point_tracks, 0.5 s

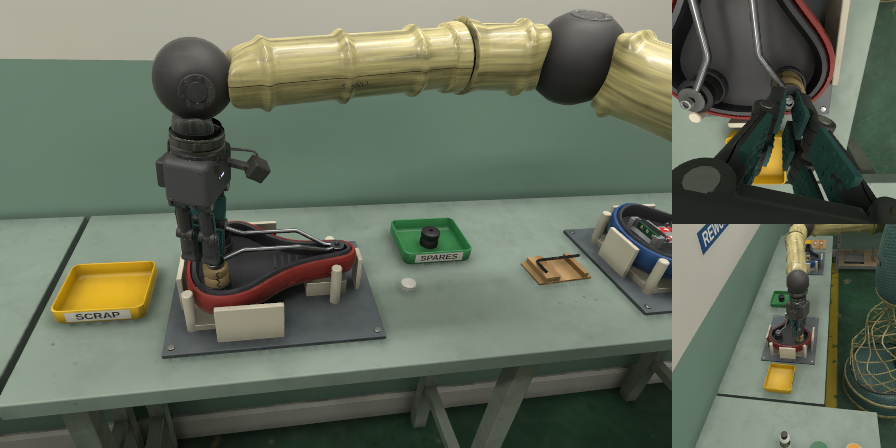R -182 32 626, -12 82 56, -16 54 -83, 9. Camera 511, 5 -83 -56
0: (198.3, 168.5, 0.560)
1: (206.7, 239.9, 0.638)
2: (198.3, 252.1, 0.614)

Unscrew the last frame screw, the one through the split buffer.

0: (197.8, 168.3, 0.560)
1: (204.8, 241.8, 0.635)
2: (199.8, 250.4, 0.618)
